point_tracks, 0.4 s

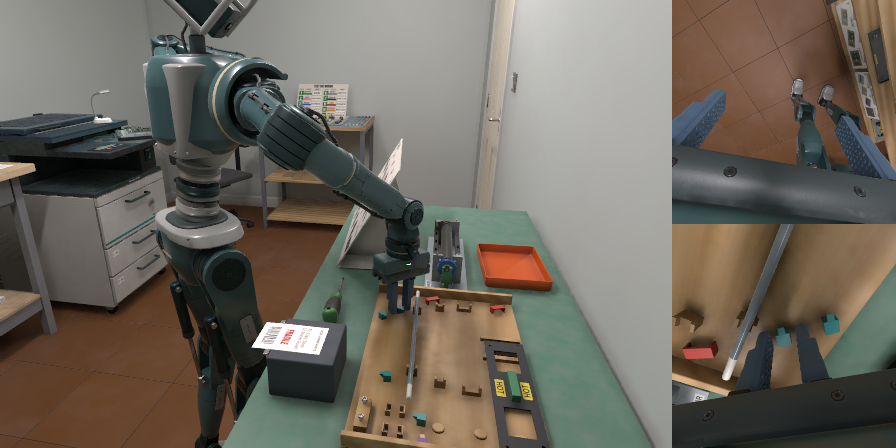R 134 172 983, 1 94 35, -89 16 -42, 24. L -265 -332 1631, 1 94 35, 62 27 -73, 110. Base. Camera 532, -1 -94 -35
0: (401.1, 252.6, 0.941)
1: (407.1, 301.9, 0.993)
2: (389.8, 306.9, 0.974)
10: (257.2, 93.1, 1.589)
11: (269.2, 130.8, 1.584)
12: (250.6, 126.3, 1.679)
base: (0.000, 0.000, 0.000)

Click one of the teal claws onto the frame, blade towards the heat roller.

0: (401.1, 252.5, 0.941)
1: (402.5, 303.2, 0.987)
2: (394.5, 305.5, 0.979)
10: (257.3, 93.1, 1.589)
11: (269.2, 130.8, 1.584)
12: (250.6, 126.3, 1.679)
